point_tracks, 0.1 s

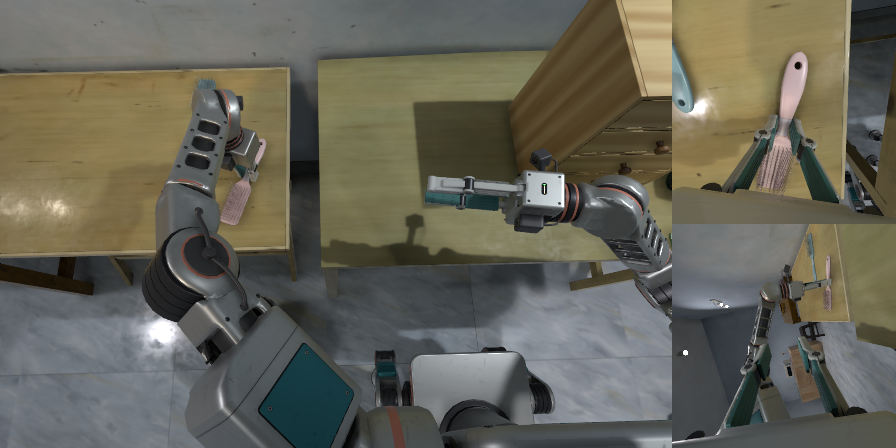R 169 -54 658, -98 -11 17, 14 29 95, 45. L -215 -125 959, 0 28 96, 95 30 -9, 21. Camera 1649, 0 -27 -96
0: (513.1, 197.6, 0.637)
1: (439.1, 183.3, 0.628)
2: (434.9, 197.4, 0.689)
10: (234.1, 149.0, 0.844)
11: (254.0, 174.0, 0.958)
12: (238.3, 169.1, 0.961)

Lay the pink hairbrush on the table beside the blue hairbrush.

0: (513.1, 197.3, 0.638)
1: (439.0, 183.1, 0.628)
2: (434.8, 197.3, 0.689)
10: (234.7, 149.2, 0.845)
11: (262.3, 176.5, 0.957)
12: (231.1, 166.9, 0.964)
